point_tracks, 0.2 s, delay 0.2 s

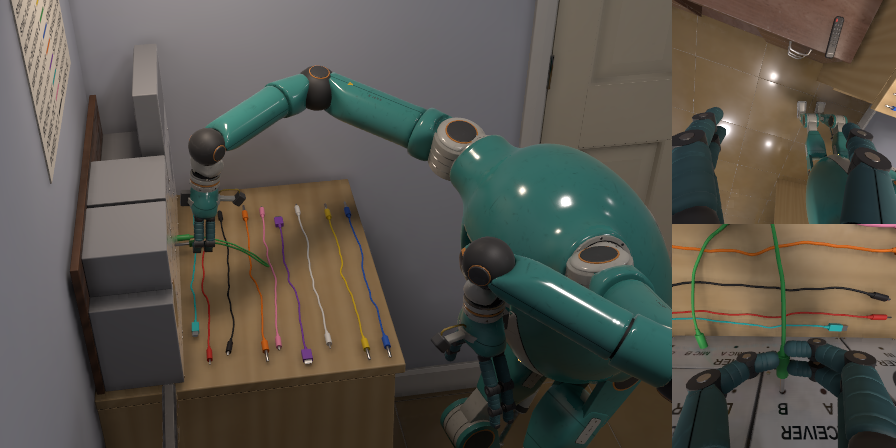R -279 44 1961, -13 83 55, 23 56 -79, 5, tips 0 -13 129, 12 8 130, -12 10 131. L 213 244 1449, 1 81 58, -42 -53 74, 126, tips 0 75 145, 12 -74 147, -12 -74 147. Base. Camera 1305, -1 -81 -58
0: (202.9, 195.5, 1.895)
1: (199.0, 240.9, 1.971)
2: (200.4, 247.9, 1.951)
3: (0.000, -0.013, 0.129)
4: (0.012, 0.008, 0.130)
5: (-0.012, 0.010, 0.131)
10: (480.8, 323.7, 1.379)
11: (450.2, 352.8, 1.503)
12: (500.7, 415.1, 1.395)
13: (0.000, 0.075, 0.145)
14: (0.012, -0.074, 0.147)
15: (-0.012, -0.074, 0.147)
base: (0.000, 0.000, 0.000)

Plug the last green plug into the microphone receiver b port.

0: (197.9, 196.1, 1.893)
1: (194.4, 242.2, 1.967)
2: (195.4, 247.8, 1.951)
3: (0.000, 0.005, 0.117)
4: (0.012, -0.006, 0.122)
5: (-0.012, -0.007, 0.121)
